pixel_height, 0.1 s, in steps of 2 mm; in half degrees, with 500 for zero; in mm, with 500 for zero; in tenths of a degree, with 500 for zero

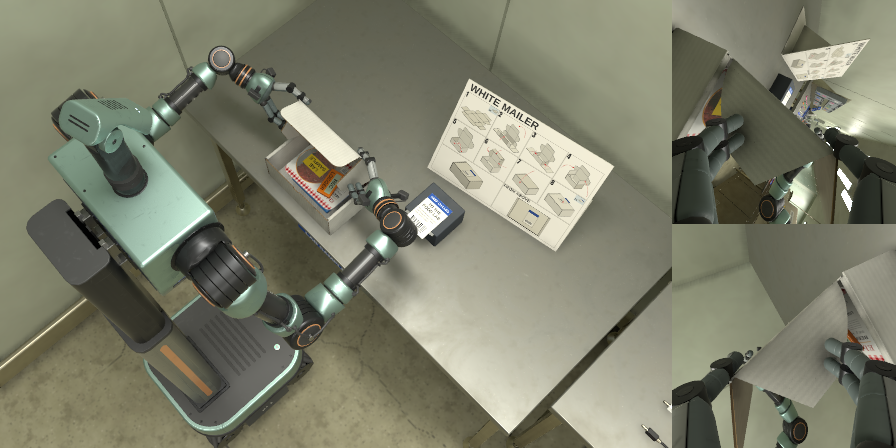R -5 1662 866, -39 38 84, -17 87 -47, 90, tips 0 -54 146, 12 52 147, -12 53 146. L -164 1663 1041, 81 37 -45, 48 -87 13, 89, tips 0 54 145, 12 -52 147, -12 -53 147. Base. Camera 2672, -3 92 40, 100 4 0

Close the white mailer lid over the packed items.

R353175500512500489499t500500500i500500500m500499500 L292117500511499487499t500500500i500500500m500502500 B500500500
